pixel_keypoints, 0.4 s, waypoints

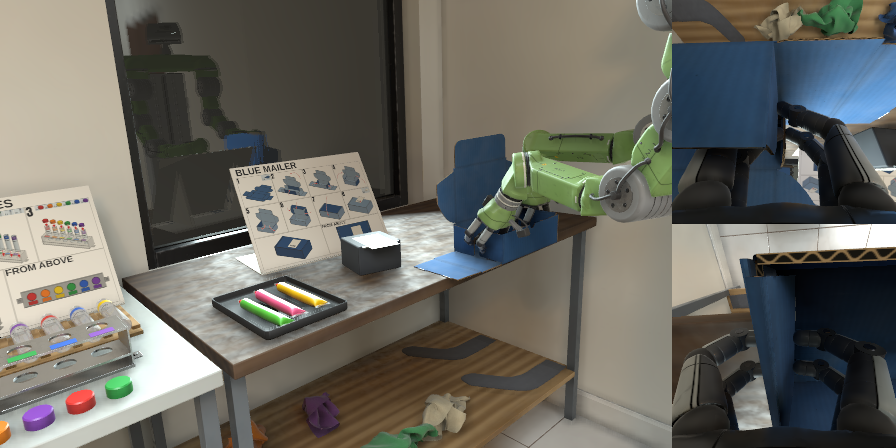R 561 29 1450, 3 96 29, -80 20 -56, 18, tips 19 -18 127, 18 17 127, -18 17 127, -18 -17 127. L 367 57 1298, -26 72 65, -82 18 -54, 0, tips 18 -3 141, 18 -16 147, -18 -6 143, -18 8 144. Base. Camera 426, -7 -97 -24

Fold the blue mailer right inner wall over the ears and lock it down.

R698453499694513496690515501t499508499i500488496m500489497r500511496 L662482500637532500642530500t500489493i500515494m500516492r500484492 B500500500
